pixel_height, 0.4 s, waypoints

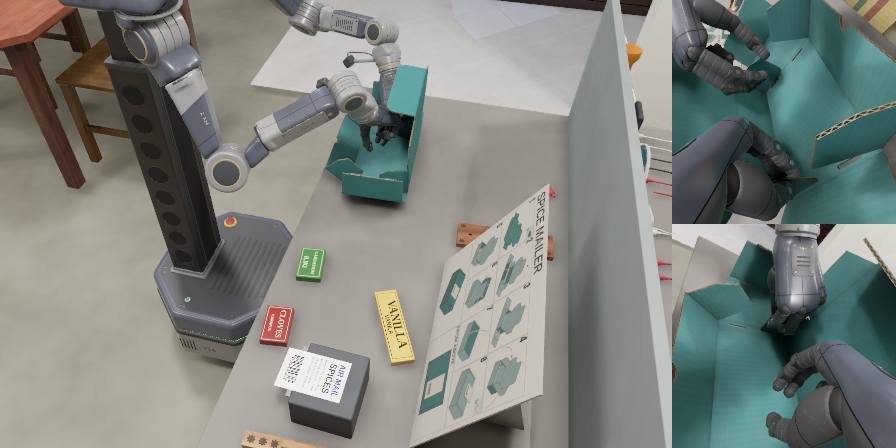R 85 857 1110, 0 100 0, 69 0 72, 23, tips 15 29 124, 23 66 125, 7 67 125, -10 40 66, -21 39 59. L 154 896 1245, 33 94 -3, 8 1 100, 0, tips 12 -38 123, 24 -48 124, 6 -50 121, -10 -43 56, -22 -42 51. Base. Camera 942, -1 72 70, 100 1 0

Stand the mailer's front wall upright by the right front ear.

R365142107501487502499t499499501i501500501m500499501r500500500l500500500 L398126033501499503500t508465481i495515491m498515494r500500500l501500500 B500500500
